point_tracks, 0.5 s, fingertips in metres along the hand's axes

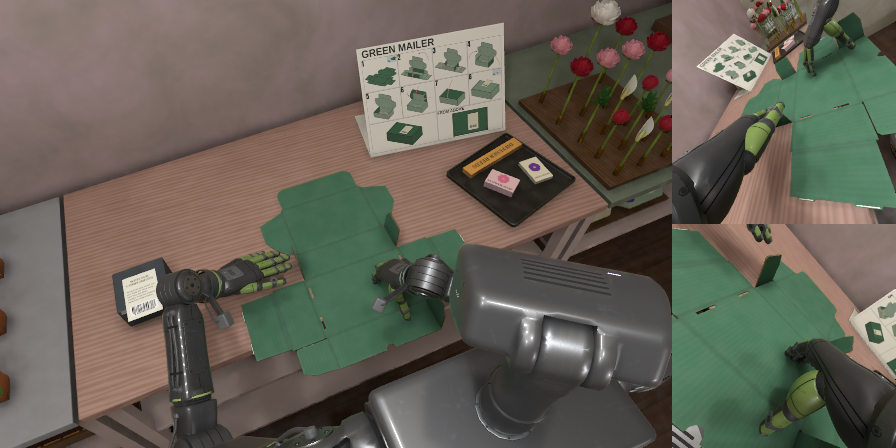R 128 168 1073, 11 64 76, -51 -62 60, 96, tips 15 -12 123, 21 106 124, 4 106 125, -13 107 121, -28 105 102. L -177 162 1049, 15 53 84, -69 66 -29, 28, tips 55 -104 75, 26 -141 100, 5 -154 102, -18 -145 98, -39 -121 88. Base. Camera 1806, -6 -60 -80
0: (389.6, 266.1, 0.982)
1: (405.8, 314.4, 1.038)
2: (376.5, 278.5, 1.107)
3 thumb: (0.015, -0.012, 0.123)
4 index: (0.021, 0.106, 0.124)
5 middle: (0.004, 0.106, 0.125)
6 ring: (-0.013, 0.107, 0.121)
7 little: (-0.028, 0.105, 0.102)
10: (239.3, 271.5, 0.948)
11: (248.6, 302.6, 1.042)
12: (264.5, 287.5, 1.056)
13 thumb: (0.055, -0.104, 0.075)
14 index: (0.026, -0.141, 0.100)
15 middle: (0.005, -0.154, 0.102)
16 ring: (-0.018, -0.145, 0.098)
17 little: (-0.039, -0.121, 0.088)
base: (0.000, 0.000, 0.000)

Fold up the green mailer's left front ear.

0: (387.6, 263.1, 0.988)
1: (406.4, 313.4, 1.035)
2: (377.1, 279.9, 1.111)
3 thumb: (0.016, -0.012, 0.123)
5 middle: (0.004, 0.121, 0.123)
7 little: (-0.028, 0.104, 0.103)
10: (235.4, 289.4, 0.934)
11: (245.7, 319.3, 1.027)
12: (261.7, 303.8, 1.041)
13 thumb: (0.055, -0.104, 0.074)
14 index: (0.027, -0.143, 0.097)
15 middle: (0.005, -0.153, 0.102)
16 ring: (-0.018, -0.144, 0.098)
17 little: (-0.040, -0.122, 0.086)
